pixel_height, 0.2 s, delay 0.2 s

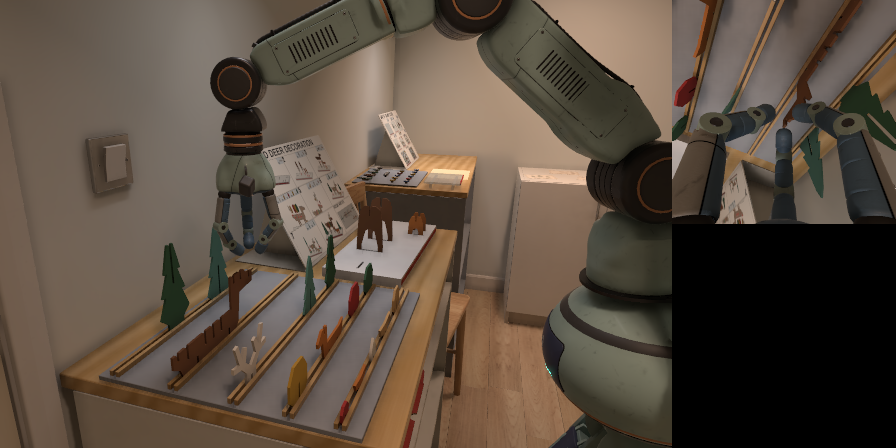R -140 255 739, 1 100 0, -95 1 31, 21, tips 0 -18 146, 16 9 147, -16 9 146. Base. Camera 422, 0 29 96, 100 0 0

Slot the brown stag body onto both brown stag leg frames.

R211268149500500501501i499500500m500500500 B500500500
